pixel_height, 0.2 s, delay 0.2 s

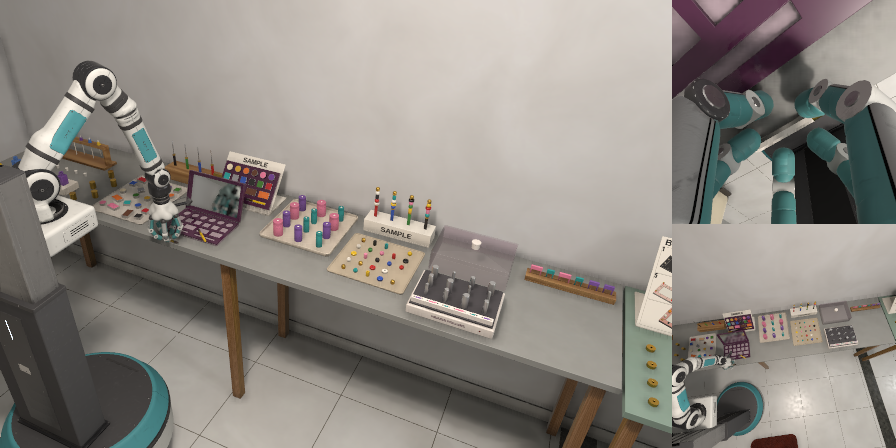R -594 1199 1718, 0 100 0, -40 0 -92, 36, tips 0 -26 147, 25 -8 146, 15 21 147, -16 21 147, -25 -8 146. Base. Camera 1219, 2 55 84, 100 -4 0

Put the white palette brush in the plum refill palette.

R166235017500500500482t500511500i491503500m494492500r506492500l509503500 B500500500
